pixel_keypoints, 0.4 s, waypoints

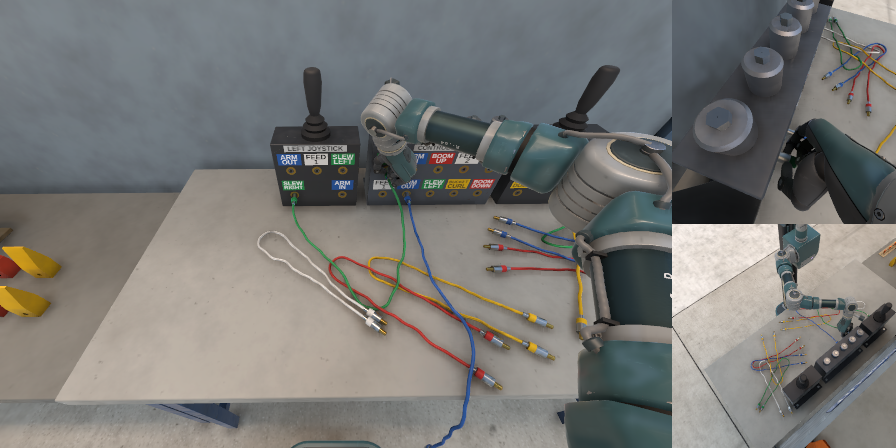R 123 -126 669, -34 29 90, 93 25 27, 0, tips 13 38 104, 18 62 109, 7 45 63, -10 43 56, -22 42 51. Base. Head 0 47. Camera 521, 0 -68 -73

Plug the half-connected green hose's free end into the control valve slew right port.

R575385501544422502548424499t509523483i507470478m500500500r500500500l500500500 B500500501
